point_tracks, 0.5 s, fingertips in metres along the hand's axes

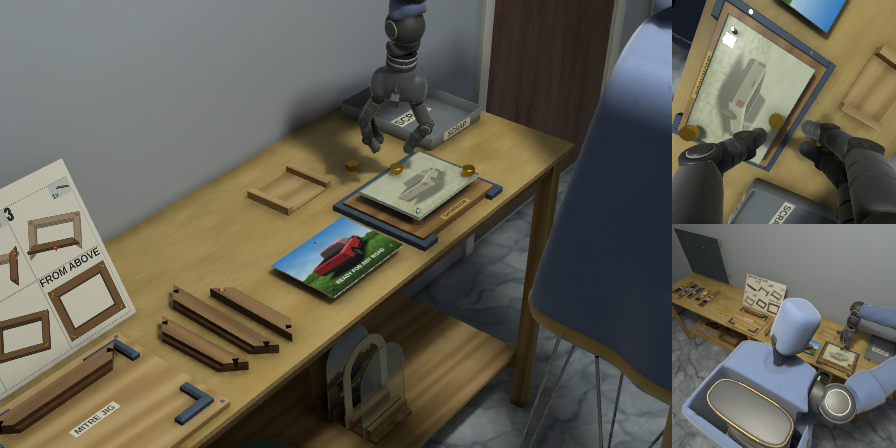R 116 -167 2274, -6 79 61, -97 -18 15, 42, tips 0 -33 177, 15 32 178, -15 31 178. Base. Camera 1253, 0 -83 -56
0: (397.3, 89.9, 2.201)
1: (407.1, 143.6, 2.270)
2: (377.0, 138.3, 2.279)
3 thumb: (0.000, -0.033, 0.177)
4 index: (0.015, 0.032, 0.178)
5 middle: (-0.015, 0.031, 0.178)
base: (0.000, 0.000, 0.000)

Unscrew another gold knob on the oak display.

0: (398.6, 97.6, 2.211)
1: (410.6, 153.4, 2.268)
2: (382.0, 146.5, 2.289)
5 middle: (-0.015, 0.032, 0.178)
